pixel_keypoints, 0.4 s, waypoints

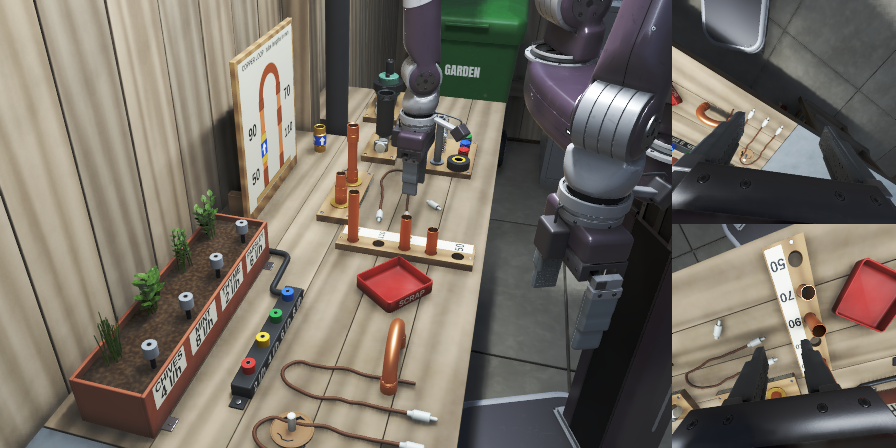R 155 -83 1230, 1 83 55, -39 51 -76, 42. L 256 92 693, -1 84 54, 14 54 -83, 94. Base. Camera 744, 0 -84 -55

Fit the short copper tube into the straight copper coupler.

R603400467600471468595494469 L750487499749674499705575499 B500500500
